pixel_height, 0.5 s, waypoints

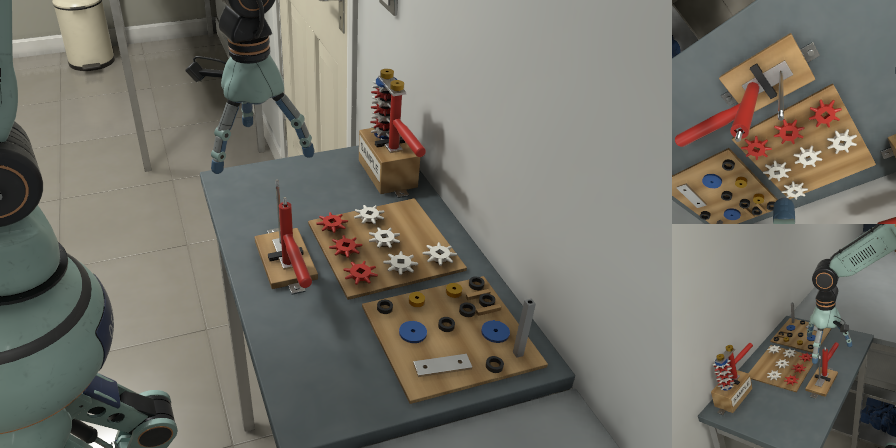R -125 558 935, 0 100 1, 68 -1 73, 142, tips 0 -82 147, 71 41 147, -70 41 147. Base. Camera 771, 0 61 79, 100 0 0

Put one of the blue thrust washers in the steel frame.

R256142214500500500500i500500500m500500500 B524482498
